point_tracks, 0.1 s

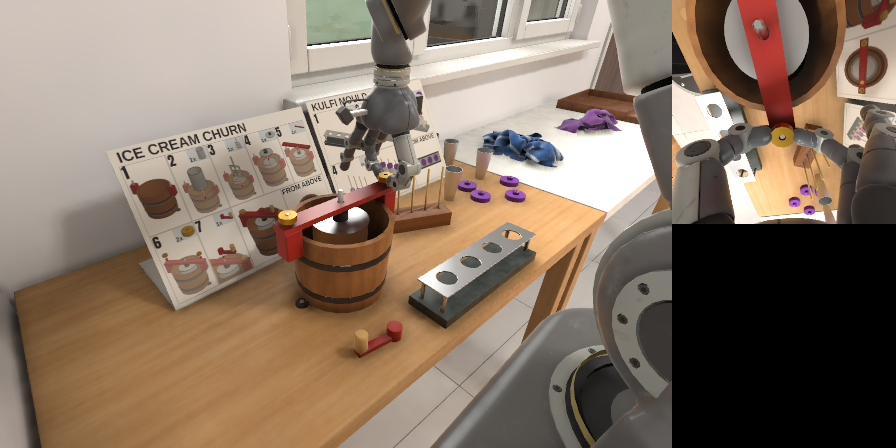R 92 -82 736, 1 85 52, -45 -46 76, 23, tips 0 -26 157, 30 105 171, 0 20 159, -30 106 171. Camera 503, -1 -85 -52
0: (388.0, 116.4, 0.673)
1: (390.3, 184.1, 0.719)
2: (377.7, 175.4, 0.752)
3: (0.000, -0.026, 0.157)
4: (0.030, 0.105, 0.171)
5: (0.000, 0.020, 0.159)
6: (-0.030, 0.106, 0.171)

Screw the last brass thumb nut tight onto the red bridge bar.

0: (388.5, 116.4, 0.674)
1: (385.1, 182.8, 0.724)
2: (383.5, 176.4, 0.748)
3: (0.000, -0.015, 0.152)
4: (0.030, 0.097, 0.175)
5: (0.000, 0.004, 0.151)
6: (-0.030, 0.098, 0.175)
